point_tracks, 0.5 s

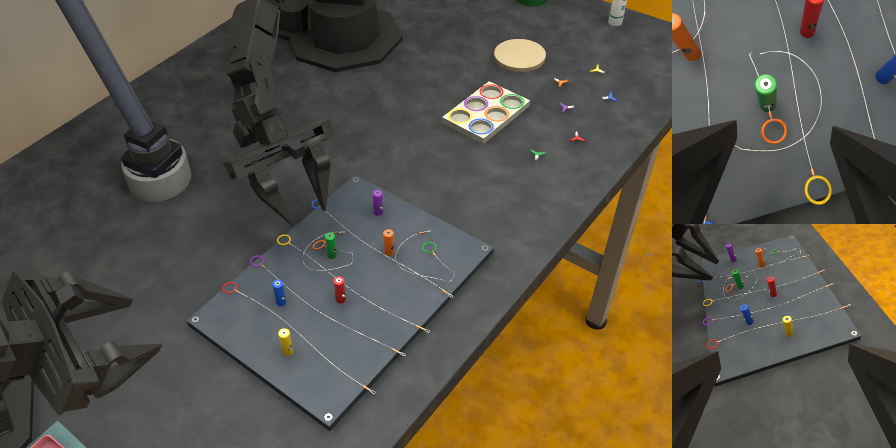R -203 105 786, 69 1 73, 57 61 -55, 66. L -43 -19 1068, 35 91 23, -85 42 -33, 48. Camera 819, -7 -69 -72
0: (15.2, 338.7, 0.698)
1: (114.8, 298.9, 0.809)
2: (151.7, 357.5, 0.762)
10: (270.8, 126.7, 1.040)
11: (281.8, 219.2, 1.057)
12: (324.9, 198.7, 1.079)

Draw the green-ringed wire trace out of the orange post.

0: (15.2, 338.6, 0.698)
1: (115.0, 298.9, 0.809)
2: (151.7, 357.5, 0.762)
10: (277.9, 142.6, 1.056)
11: (294.6, 230.7, 1.075)
12: (325.7, 215.6, 1.092)
